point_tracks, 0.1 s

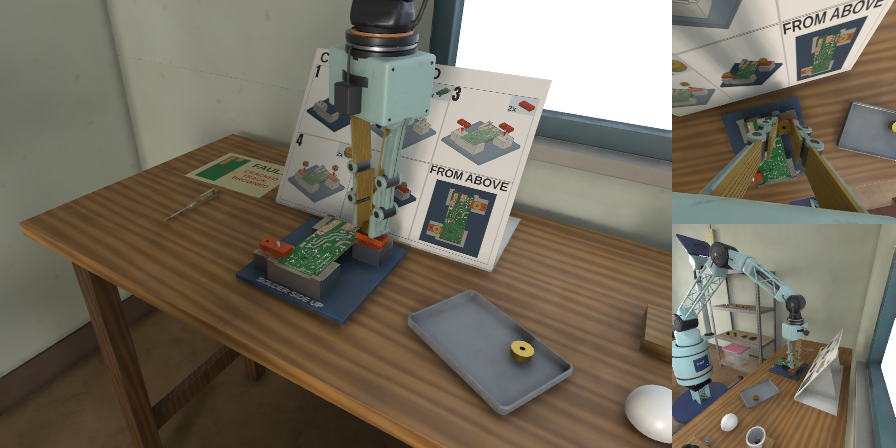R 53 -13 714, -1 86 52, 58 43 -69, 26. Camera 440, 1 -86 -51
0: (374.7, 139.5, 0.652)
1: (361.0, 208.5, 0.730)
2: (380.1, 221.1, 0.699)

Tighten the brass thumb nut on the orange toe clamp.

0: (375.1, 139.2, 0.653)
1: (365.9, 207.6, 0.733)
2: (375.3, 221.4, 0.698)
